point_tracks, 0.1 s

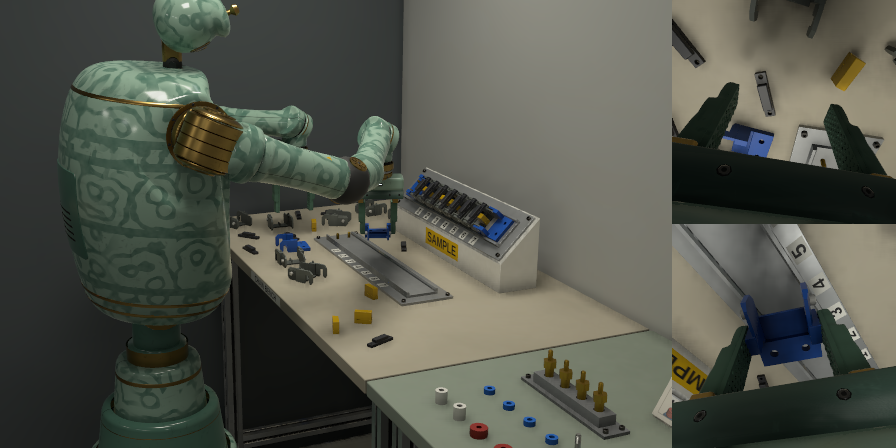R 94 9 2232, 1 96 29, -100 1 0, 57. L -106 -45 2495, -2 96 28, 95 -7 32, 76. Base. Camera 727, 0 -96 -28
0: (377.0, 175.2, 2.197)
1: (393.9, 227.0, 2.232)
2: (359.7, 227.2, 2.232)
10: (292.9, 158.5, 2.462)
11: (310.9, 204.0, 2.510)
12: (274.2, 206.6, 2.480)
base: (0.000, 0.000, 0.000)

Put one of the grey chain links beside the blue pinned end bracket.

0: (377.3, 175.4, 2.197)
1: (391.8, 227.2, 2.232)
2: (362.0, 227.4, 2.232)
10: (292.9, 158.5, 2.462)
11: (310.8, 204.0, 2.510)
12: (274.2, 206.6, 2.480)
base: (0.001, 0.000, 0.004)
